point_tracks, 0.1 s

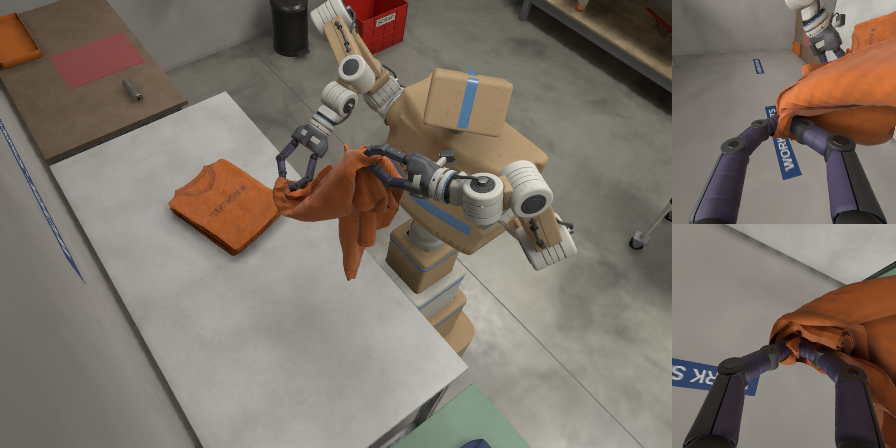R -127 -105 1295, -57 81 11, 79 59 -17, 3, tips 0 0 143, 0 19 145. L 64 -123 1019, -77 -35 54, 17 70 70, 0, tips 0 9 147, 0 -7 148. Base. Camera 1558, 3 -58 -82
0: (310.7, 138.6, 1.282)
1: (278.7, 176.9, 1.297)
2: (286.2, 182.4, 1.293)
3: (0.000, 0.000, 0.143)
4: (0.000, 0.019, 0.145)
10: (422.6, 177.3, 0.954)
11: (369.3, 162.4, 1.026)
12: (367.9, 154.2, 1.012)
13: (0.000, 0.009, 0.147)
14: (0.000, -0.007, 0.148)
base: (0.000, 0.000, 0.000)

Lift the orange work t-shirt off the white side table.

0: (310.7, 138.6, 1.281)
1: (270.0, 170.5, 1.301)
2: (295.1, 188.9, 1.289)
3: (0.000, -0.040, 0.146)
4: (0.000, 0.039, 0.147)
10: (422.7, 177.3, 0.954)
11: (369.3, 162.3, 1.026)
12: (368.0, 154.1, 1.012)
13: (0.000, -0.025, 0.123)
14: (0.000, 0.041, 0.108)
